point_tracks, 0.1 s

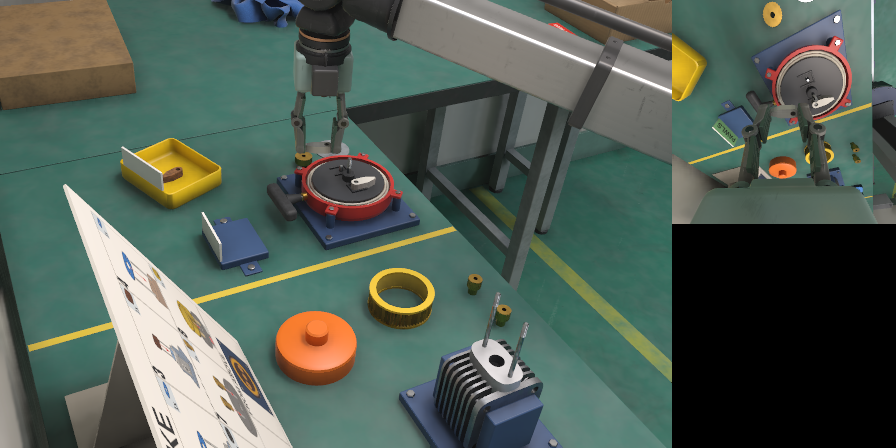R -24 -114 1004, -6 79 61, 99 0 10, 36. Base. Camera 643, 6 -78 -62
0: (322.1, 57.5, 0.931)
1: (297.1, 138.8, 1.001)
2: (337.8, 139.2, 1.007)
base: (0.000, 0.000, 0.000)

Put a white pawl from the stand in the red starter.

0: (336.3, 60.4, 0.951)
1: (315.1, 141.8, 1.019)
2: (346.4, 138.2, 1.031)
